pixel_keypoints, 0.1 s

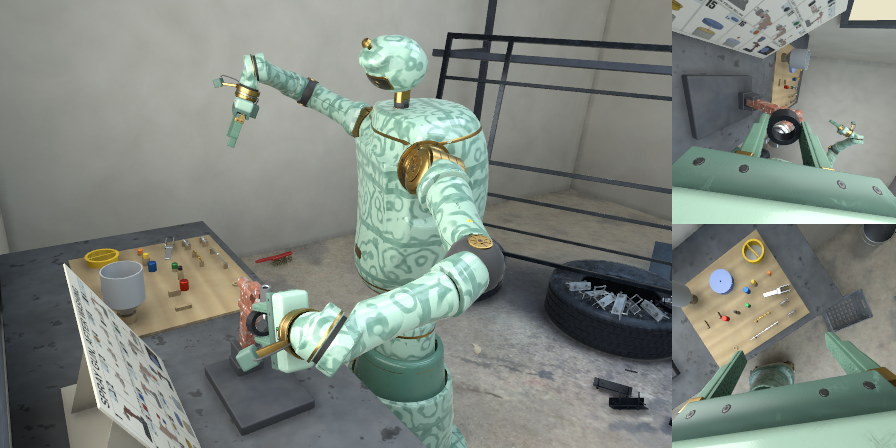R -303 -250 1527, -38 88 28, -19 -37 91, 110. L -119 159 848, -54 6 84, -9 -100 1, 41. Base. Camera 708, 4 -93 -37

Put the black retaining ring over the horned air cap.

R409312500396378500395363500 L488690494449646492449664496 B500500500
